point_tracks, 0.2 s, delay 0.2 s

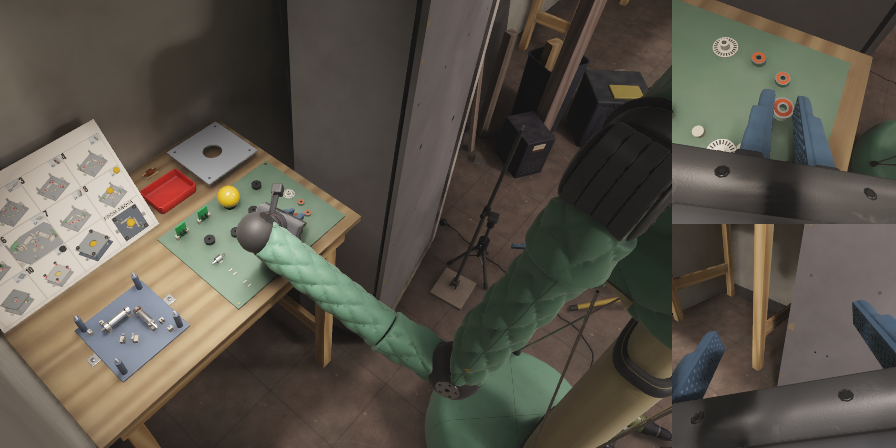R 513 121 1576, -98 -6 20, 12 -94 32, 110. L -100 -21 1360, 32 -19 93, 87 44 -21, 17. Base. Camera 1983, 3 -63 -78
0: (559.0, 268.6, 1.552)
1: (514.1, 287.7, 1.555)
2: (514.9, 243.8, 1.597)
10: (273.8, 223.6, 1.249)
11: (300.8, 217.6, 1.357)
12: (287.9, 211.0, 1.364)
base: (0.000, 0.000, 0.000)

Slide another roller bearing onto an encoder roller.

0: (559.1, 268.8, 1.552)
1: (514.2, 287.9, 1.555)
2: (514.9, 244.0, 1.596)
10: (259.5, 223.9, 1.149)
11: (281.3, 218.6, 1.264)
12: (275.0, 212.7, 1.265)
